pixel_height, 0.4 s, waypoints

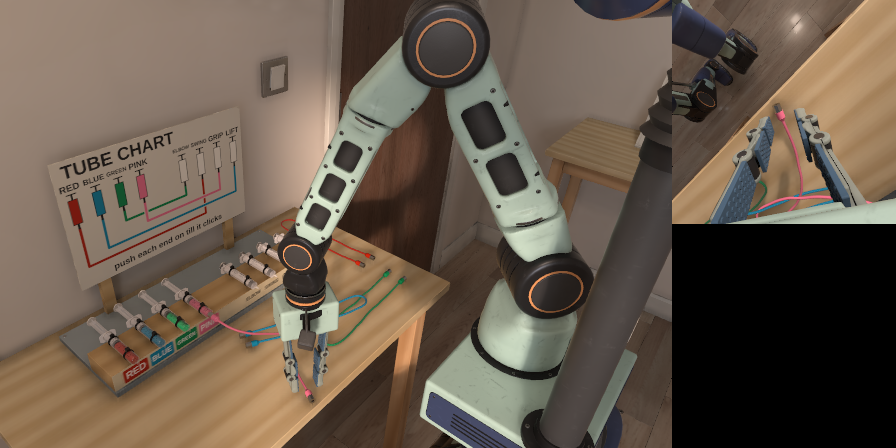R -22 726 645, 2 100 0, -94 1 -33, 32. Base. Camera 781, 2 53 85, 100 -4 0

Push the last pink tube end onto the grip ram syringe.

R305382039500500500500 B500500500
